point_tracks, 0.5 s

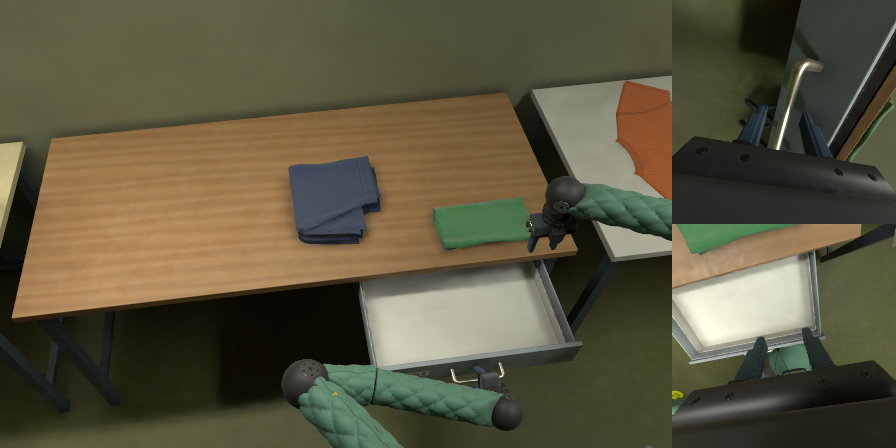R 541 57 1569, 2 60 80, 99 -12 7, 50. L 401 437 1685, -9 -14 99, -11 -98 -15, 46. Base. Camera 1656, -2 -60 -80
0: (553.7, 216.9, 1.473)
1: (528.3, 246.5, 1.566)
2: (553.9, 243.3, 1.571)
10: (491.9, 396.0, 1.566)
11: (476.2, 366.9, 1.680)
12: (477.9, 389.0, 1.690)
base: (0.000, 0.000, 0.000)

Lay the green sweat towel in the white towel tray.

0: (553.6, 216.9, 1.473)
1: (528.2, 246.5, 1.566)
2: (553.8, 243.3, 1.571)
10: (494.1, 393.0, 1.548)
11: (478.4, 366.5, 1.665)
12: (480.6, 389.4, 1.670)
